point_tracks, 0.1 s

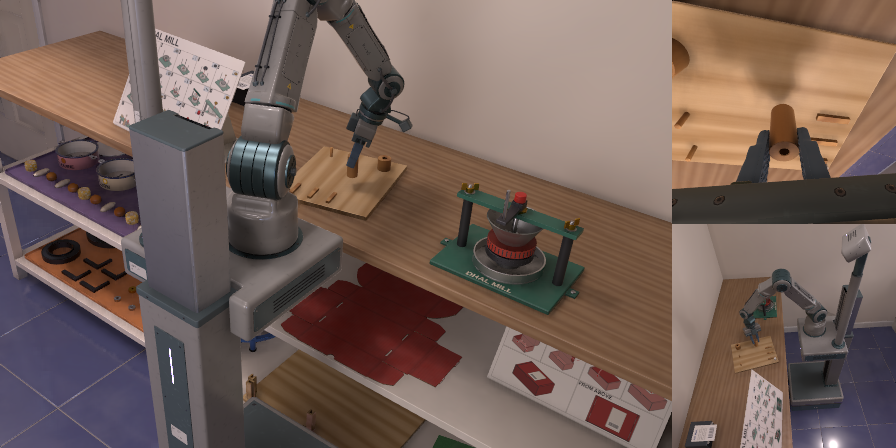R 42 -162 1830, -34 77 54, -16 52 -84, 26. Base. Camera 929, 4 -84 -53
0: (369.0, 117.8, 1.765)
1: (353.0, 154.3, 1.850)
2: (350.3, 162.5, 1.811)
base: (0.000, 0.000, 0.000)

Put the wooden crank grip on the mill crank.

0: (382.8, 114.6, 1.723)
1: (365.4, 153.0, 1.803)
2: (363.4, 159.6, 1.773)
